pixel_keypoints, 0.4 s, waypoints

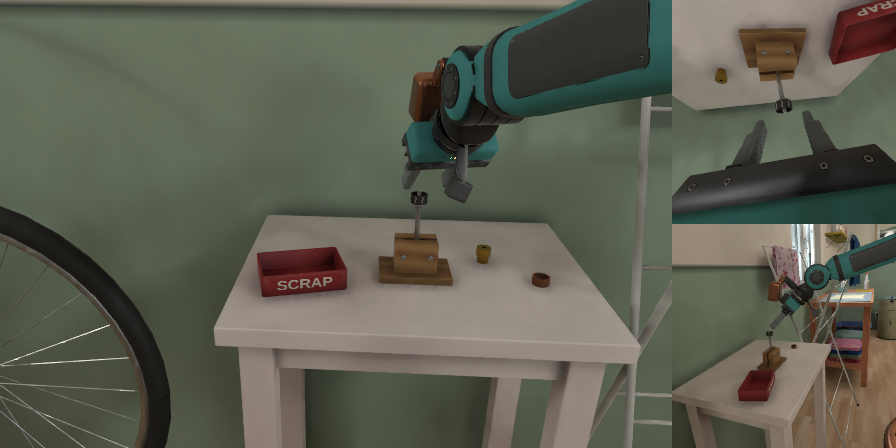R 134 -66 814, -14 38 91, -98 6 -18, 50. Camera 1214, 1 -93 -38

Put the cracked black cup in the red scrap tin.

R608391546604448539560451540
